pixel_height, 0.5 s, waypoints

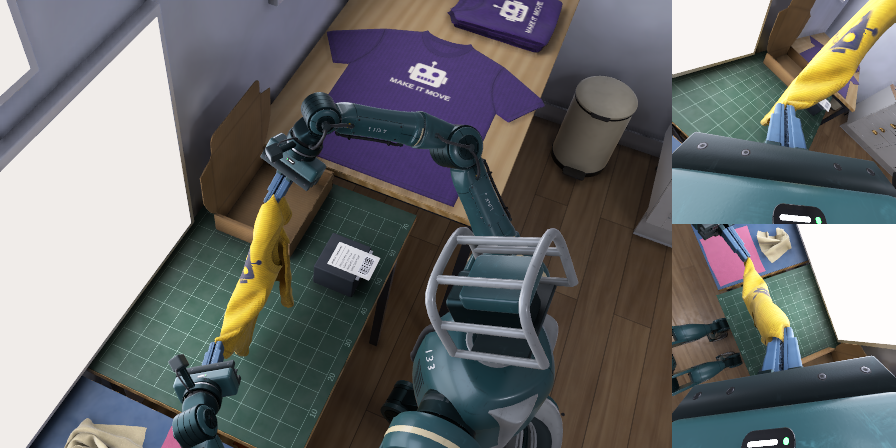R -59 1097 897, -41 87 -26, -81 -22 54, 3. L -159 1292 670, 5 40 92, 95 -29 7, 2. Base. Camera 1579, 5 79 61, 100 -6 0

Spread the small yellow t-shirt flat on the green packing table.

R259198500500500500497 L225341239500500500498 B500500500
